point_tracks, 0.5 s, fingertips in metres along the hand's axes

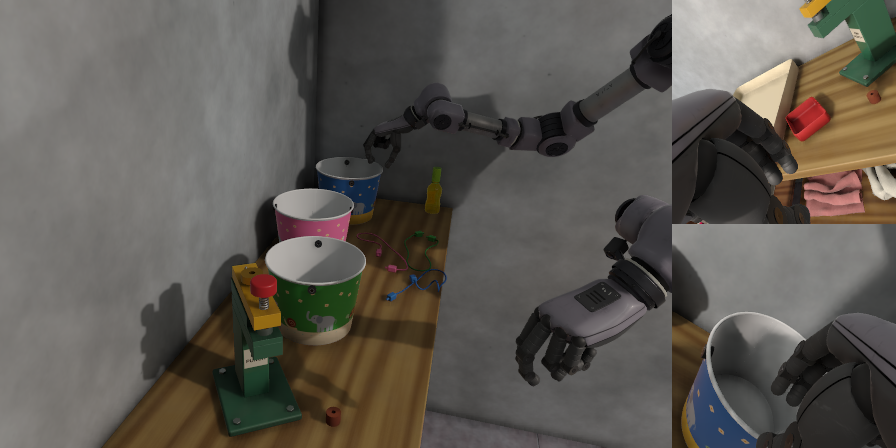R 121 -175 1490, -19 87 45, -92 -31 23, 31, tips 15 24 124, 23 70 125, 5 70 125, -11 40 66, -27 38 59. L 262 184 676, -20 91 37, 96 9 28, 26, tips 15 -27 124, 22 -68 125, 5 -67 125, -11 -40 66, -27 -38 59. Base. Camera 627, 4 -91 -41
0: (388.9, 117.9, 1.436)
1: (387.6, 162.3, 1.484)
2: (370.1, 157.0, 1.495)
3 thumb: (0.015, 0.024, 0.124)
4 index: (0.023, 0.070, 0.125)
5 middle: (0.005, 0.070, 0.125)
6 ring: (-0.011, 0.040, 0.066)
7 little: (-0.027, 0.038, 0.059)
10: (578.8, 286.7, 0.632)
11: (559.4, 369.6, 0.683)
12: (528.4, 369.0, 0.670)
13 thumb: (0.015, -0.027, 0.124)
14 index: (0.022, -0.068, 0.125)
15 middle: (0.005, -0.067, 0.125)
16 ring: (-0.011, -0.040, 0.066)
17 little: (-0.027, -0.038, 0.059)
base: (0.000, 0.000, 0.000)

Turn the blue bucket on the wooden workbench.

0: (388.8, 118.3, 1.438)
1: (387.4, 162.6, 1.487)
2: (369.9, 157.1, 1.499)
4 index: (0.022, 0.070, 0.125)
7 little: (-0.027, 0.037, 0.060)
10: (579.2, 286.8, 0.631)
11: (559.9, 369.9, 0.682)
12: (528.7, 369.3, 0.669)
14 index: (0.022, -0.069, 0.125)
16 ring: (-0.012, -0.040, 0.065)
